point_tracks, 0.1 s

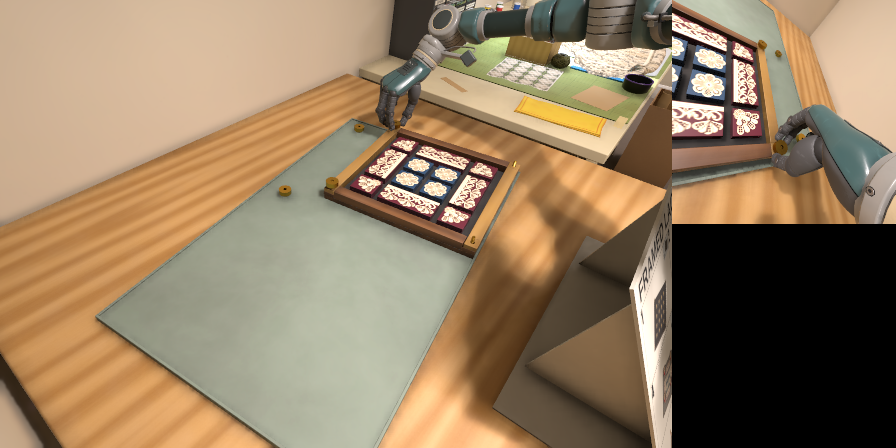R 139 -238 986, -8 76 65, -90 23 -38, 19, tips 15 28 125, 24 62 126, 7 63 126, -10 40 66, -21 39 59. Base. Camera 522, 3 -75 -66
0: (404.6, 69.6, 0.908)
1: (402.0, 119.7, 0.994)
2: (387.7, 122.0, 0.979)
3: (0.015, 0.028, 0.125)
4: (0.024, 0.062, 0.126)
5: (0.007, 0.063, 0.126)
6: (-0.010, 0.040, 0.066)
7: (-0.021, 0.039, 0.059)
base: (0.000, 0.000, 0.000)

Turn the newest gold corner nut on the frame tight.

0: (405.1, 69.7, 0.909)
1: (399.9, 120.2, 0.991)
2: (390.7, 121.4, 0.982)
3: (0.015, 0.036, 0.122)
4: (0.023, 0.058, 0.124)
5: (0.006, 0.061, 0.124)
6: (-0.010, 0.041, 0.065)
7: (-0.022, 0.040, 0.059)
